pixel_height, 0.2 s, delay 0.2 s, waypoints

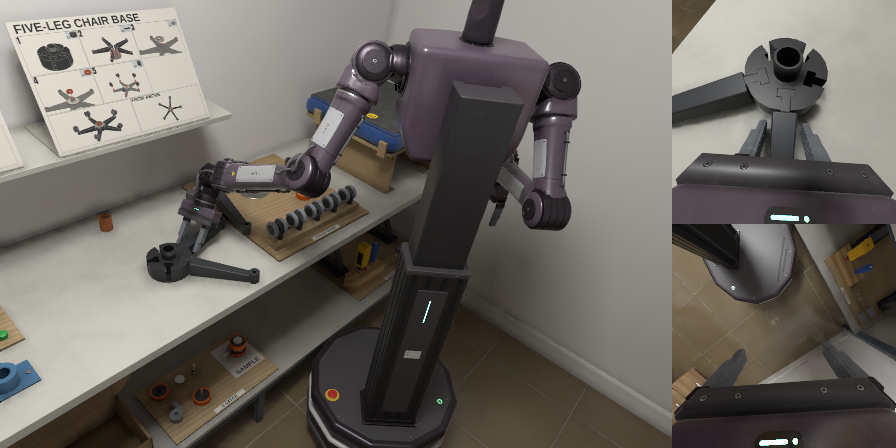R 600 853 1346, 0 100 0, -28 0 96, 110. L -306 932 1123, -25 81 -53, -90 0 43, 48. Base. Camera 961, 8 58 81, 99 -13 0

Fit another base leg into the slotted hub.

R482211109500499500500 L188237051500499500506 B500500500
